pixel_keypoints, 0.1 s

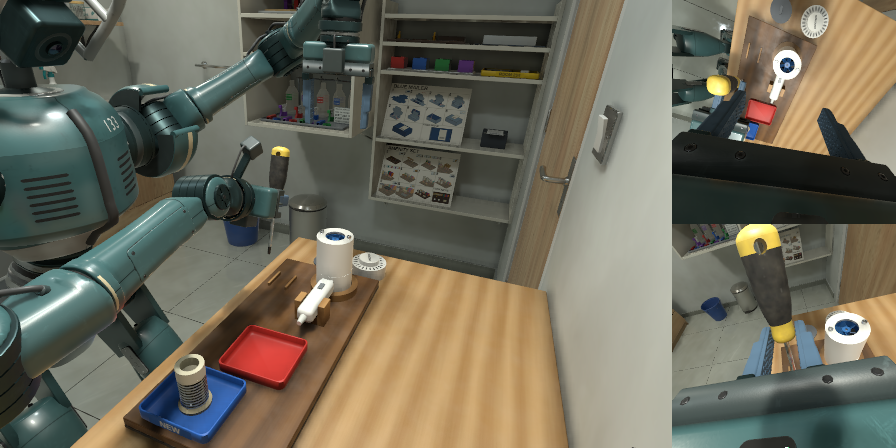R -115 -47 740, 33 -5 94, 93 19 -31, 26. L 1 -184 695, -4 90 43, 97 14 -20, 88. Base. Camera 508, 3 -90 -43

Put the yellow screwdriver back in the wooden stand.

R409461539431492527445496533 L505283538525397504481378564 B500500500
